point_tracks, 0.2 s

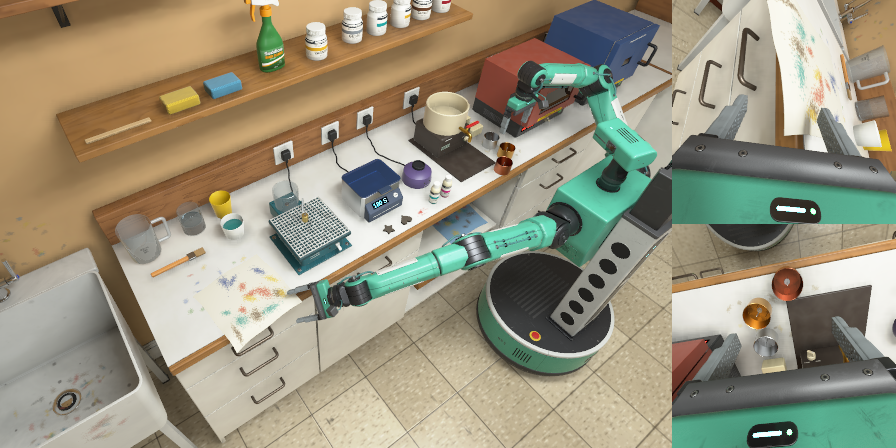R 669 -374 1670, 0 66 75, -82 43 -37, 110. L -126 258 1397, -92 26 27, -30 -95 -10, 85. Camera 2081, 0 -66 -75
0: (522.9, 95.9, 1.579)
1: (524.2, 117.7, 1.694)
2: (501.0, 129.8, 1.646)
10: (330.1, 296.7, 1.364)
11: (289.8, 289.4, 1.392)
12: (300.1, 320.4, 1.402)

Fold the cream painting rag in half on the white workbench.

0: (522.6, 95.9, 1.580)
1: (524.0, 117.7, 1.695)
2: (500.8, 129.8, 1.647)
10: (325.4, 291.5, 1.376)
11: (287.4, 289.8, 1.407)
12: (294.3, 310.2, 1.413)
